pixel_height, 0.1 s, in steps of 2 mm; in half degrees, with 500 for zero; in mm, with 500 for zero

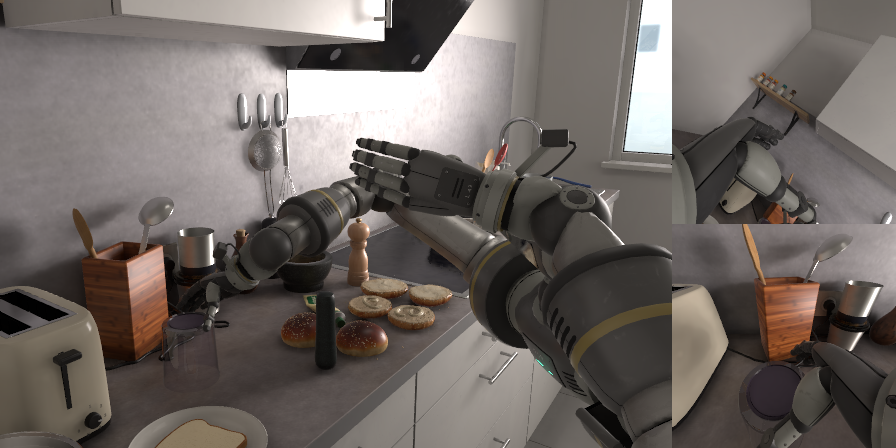R -261 419 938, -49 79 -37, -55 5 83, 81, tips 12 -26 94, 17 104 95, 3 104 96, -10 105 93, -24 100 75. L 73 88 649, -42 -4 91, 87 28 41, 81, tips 13 10 103, 18 -89 104, 3 -90 105, -11 -90 102, -24 -88 86. Camera 1443, 0 25 97, 100 0 0

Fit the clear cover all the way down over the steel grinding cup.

R186327505500500500500t500500500i500500500m500499500r500500500l500501499 L397157678
